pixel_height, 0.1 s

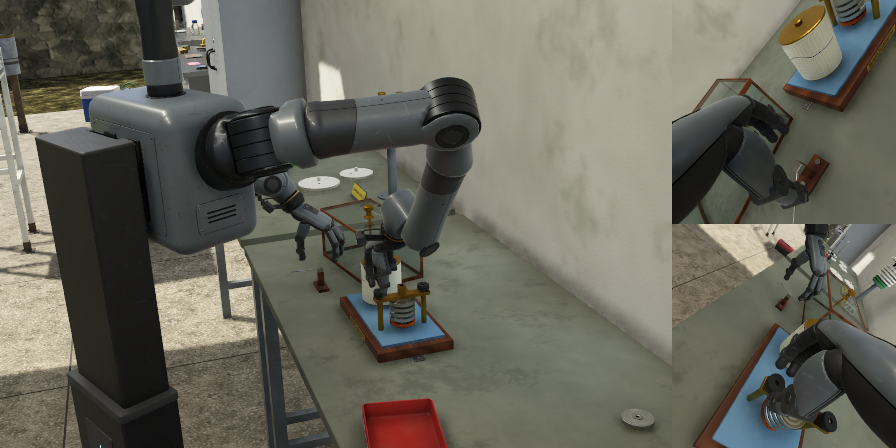R 55 696 1552, -1 100 -1, -29 0 96, 31, tips 17 23 123, 26 70 124, 6 71 125, -13 40 66. L -84 745 1859, 1 100 0, -99 1 17, 68, tips 17 -4 124, 27 -89 125, 6 -89 125, -16 -88 121. Base. Camera 837, -2 34 94, 100 6 0

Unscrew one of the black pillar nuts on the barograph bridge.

R378282142501554499501t500500500i500500500m500500499r500500500 L318254091500500500499t500500500i500499500m500500500r500500500 B500500500
